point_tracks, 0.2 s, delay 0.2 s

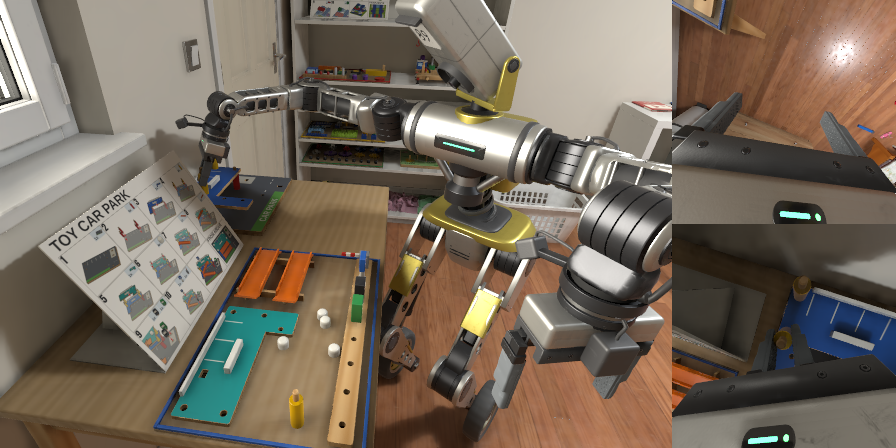R -367 -123 1088, -36 87 34, -38 -47 79, 21. L 238 180 432, -2 86 52, 99 -4 11, 110. Base. Camera 613, 2 -86 -51
0: (212.7, 137.3, 1.047)
1: (202.3, 181.3, 1.072)
2: (200.6, 175.6, 1.104)
10: (592.6, 305.5, 0.370)
11: (608.2, 383.0, 0.439)
12: (496.8, 393.2, 0.425)
base: (0.000, 0.000, 0.000)

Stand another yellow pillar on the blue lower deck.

0: (212.9, 139.3, 1.050)
1: (202.0, 181.6, 1.083)
2: (201.2, 178.8, 1.099)
10: (592.5, 305.5, 0.370)
11: (608.1, 382.9, 0.439)
12: (496.7, 393.1, 0.425)
